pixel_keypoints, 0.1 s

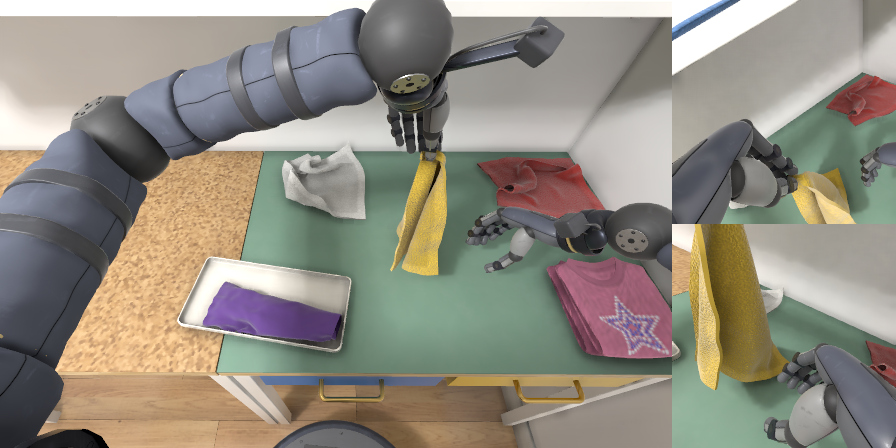R 268 52 593, -42 64 65, -24 -77 60, 44, tips 15 17 125, 21 76 126, 4 76 125, -13 76 122, -27 79 110. L 135 -110 460, 24 60 76, -18 80 -57, 0, tips 15 -37 125, 22 -50 125, 4 -50 126, -12 -47 121, -28 -49 109. Base. Head 5 52. Camera 1402, 0 -62 -79

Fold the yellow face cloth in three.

R698475500655565497635518503t500500500i500500500m500500500r500500500l500500500 L591259500t503475490i497513495m501507497r500500500 B500500500
